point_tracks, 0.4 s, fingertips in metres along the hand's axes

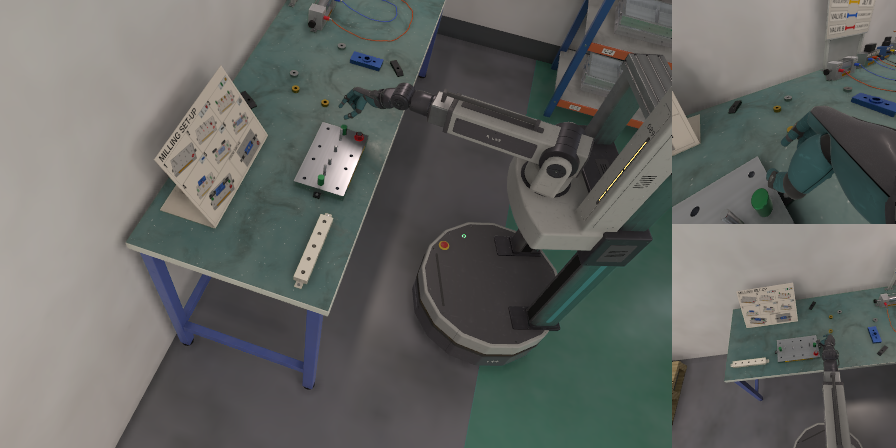R 29 -395 1868, -71 55 43, -33 -81 49, 19, tips 16 21 122, 15 75 123, 7 34 81, -8 30 74, -18 31 65. Base. Camera 1415, 7 -55 -83
0: (368.8, 86.7, 1.817)
1: (345.3, 113.6, 1.859)
2: (341.5, 105.7, 1.878)
3 thumb: (0.016, 0.021, 0.122)
4 index: (0.015, 0.075, 0.123)
5 middle: (0.007, 0.034, 0.081)
6 ring: (-0.008, 0.030, 0.074)
7 little: (-0.018, 0.031, 0.065)
base: (0.000, 0.000, 0.000)

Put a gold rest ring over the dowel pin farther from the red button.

0: (361.8, 78.7, 1.862)
1: (336.4, 99.5, 1.923)
2: (337.0, 91.7, 1.945)
4 index: (0.015, 0.074, 0.123)
5 middle: (0.006, 0.036, 0.086)
6 ring: (-0.009, 0.031, 0.078)
7 little: (-0.018, 0.032, 0.069)
